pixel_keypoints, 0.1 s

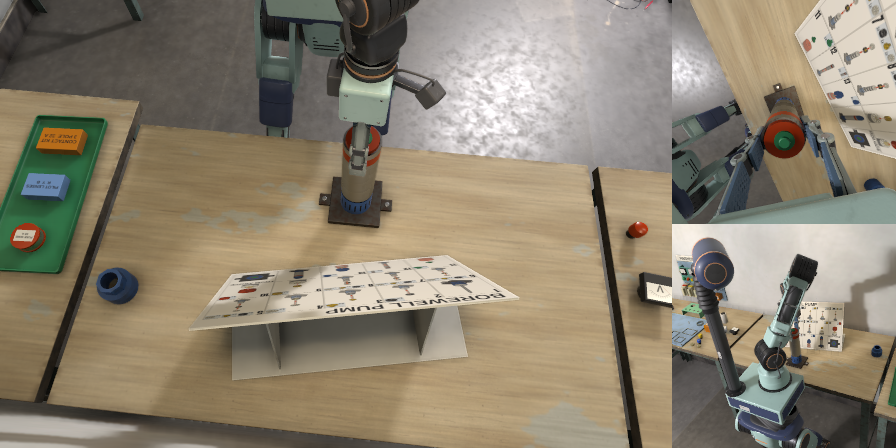R 40 -121 690, 0 39 92, -18 90 -39, 58. Base. Camera 784, 1 -40 -92

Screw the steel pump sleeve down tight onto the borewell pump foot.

R529308498537360494509406504 B500500500
